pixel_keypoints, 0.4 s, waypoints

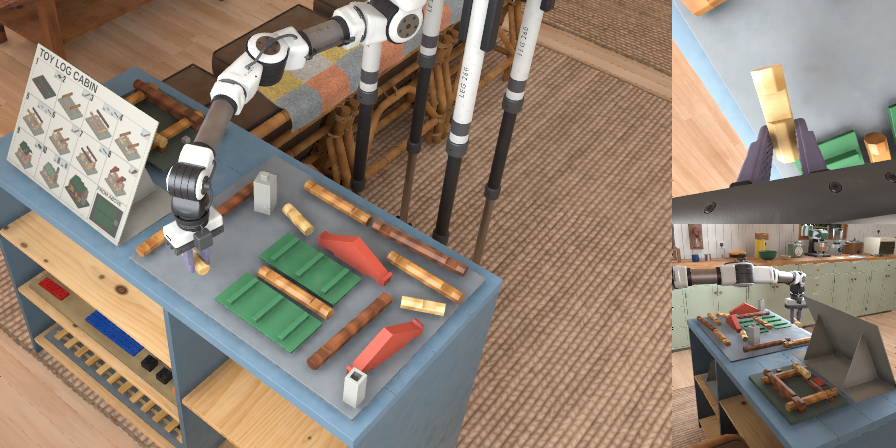R -286 79 1746, -3 71 70, 77 -43 47, 25. Base. Camera 1360, 5 -71 -70

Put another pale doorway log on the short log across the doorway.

R383417560383482560390475553 B500500500
